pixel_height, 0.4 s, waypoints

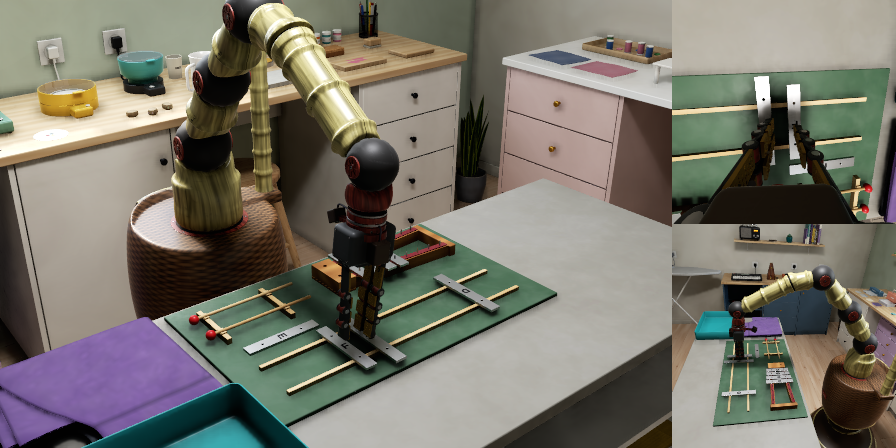R 22 737 1142, -10 99 -8, -80 -13 -59, 31. Base. Camera 789, -1 44 90, 100 1 0

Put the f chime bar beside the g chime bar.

R344329053509500488500 B500500500
